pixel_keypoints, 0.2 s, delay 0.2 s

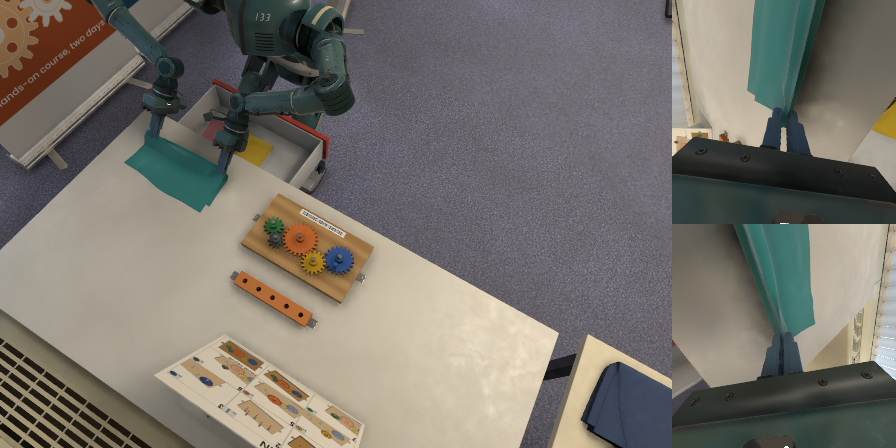R -566 -283 1335, -39 84 38, -33 26 -91, 3. L -344 -167 1297, -39 84 39, 32 -27 91, 9. Base. Camera 1955, 6 -43 -90

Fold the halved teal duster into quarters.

R333309514326362514319363508 L402361513391414508387415514 B500500500
